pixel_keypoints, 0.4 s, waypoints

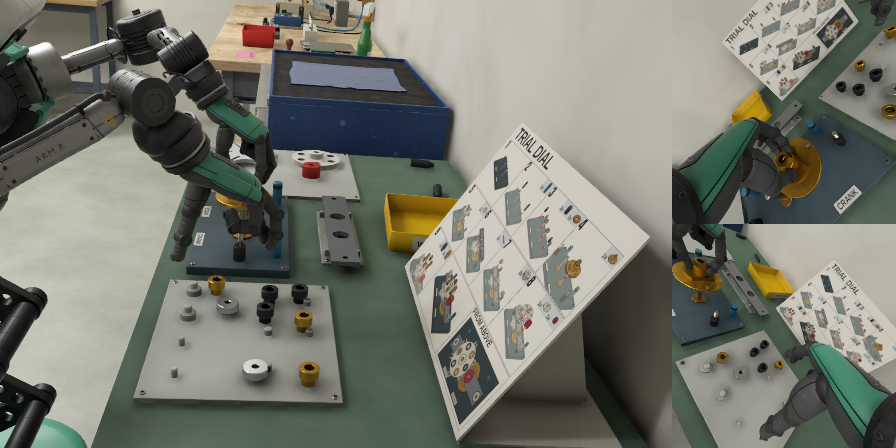R -138 26 839, -10 91 41, 86 -13 50, 96, tips 15 -12 123, 24 106 124, 6 106 125, -10 41 66, -22 40 59. L -153 -72 1125, -6 91 41, -99 -12 11, 19, tips 15 -29 124, 24 -63 125, 6 -63 125, -10 -43 56, -22 -42 51. Base. Camera 505, 9 -91 -40

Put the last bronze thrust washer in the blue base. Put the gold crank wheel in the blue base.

R392393500t501500500i500500500m500500500r500500500l500500500 L407337502399440502414442503t502474491i497514495m499513495r500501500l501500500 B500500500
